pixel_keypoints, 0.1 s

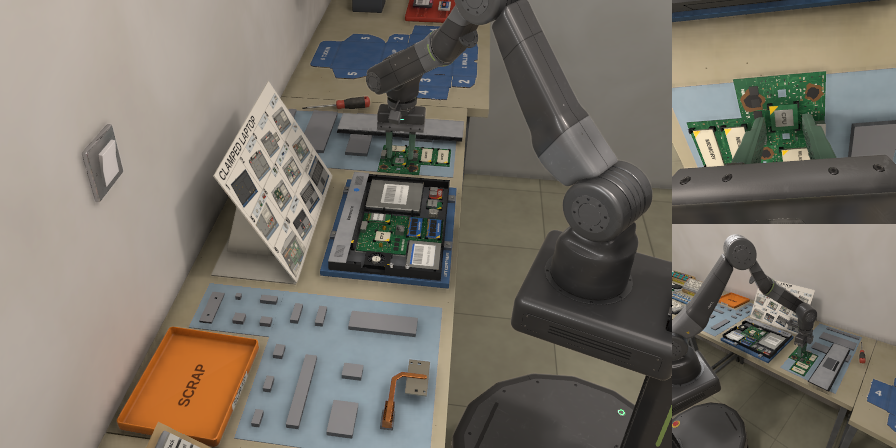R 158 -175 1736, 2 80 60, -98 -9 15, 41. Base. Camera 1744, -2 -80 -60

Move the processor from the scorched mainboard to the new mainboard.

R564329500 B500500500
